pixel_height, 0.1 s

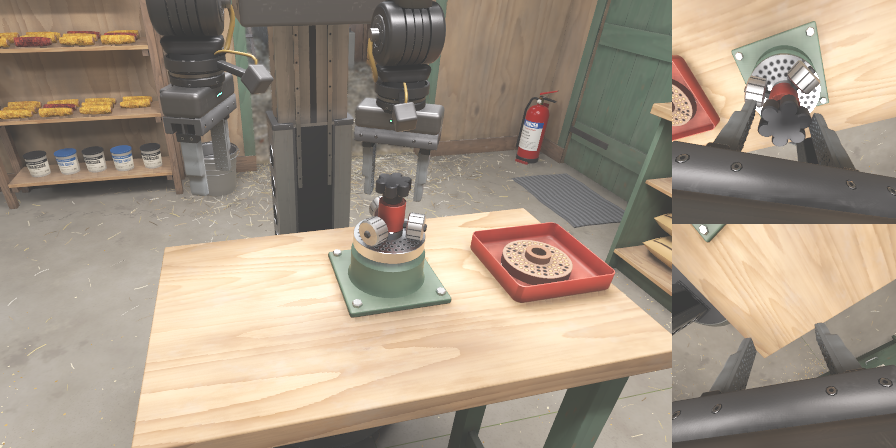R -163 260 555, 0 100 0, -17 0 -99, 68. L 87 296 590, 0 100 0, -95 0 30, 61. Base. Camera 462, 1 52 85, 100 -1 0

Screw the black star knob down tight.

R211172202500500500500 L392187165500500500460 B500500500
